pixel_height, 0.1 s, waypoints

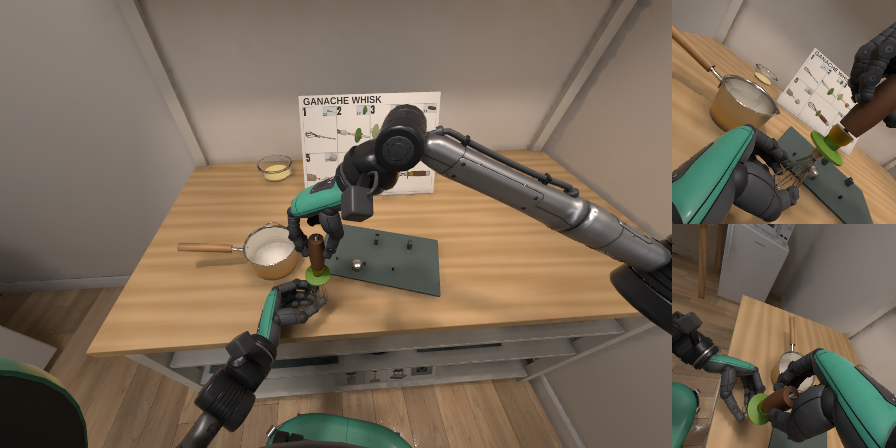R -36 321 253, -1 99 -10, -94 2 35, 20, tips 15 28 124, 24 62 126, 6 64 126, -10 43 56, -22 42 51. L -47 462 248, 84 27 47, 50 -2 -87, 21, tips 15 -27 124, 20 -61 125, 2 -64 126, -13 -55 122, -28 -59 109. Base. Head 9 41. Camera 520, -1 72 69, 100 1 0

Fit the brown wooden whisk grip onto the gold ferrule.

R316248200500500500503t500497500i500501500m500502500r500500500l501499501 L315292058500500500485t501474491i500513496m502517490r500497502l500499500 B500499500 E497500
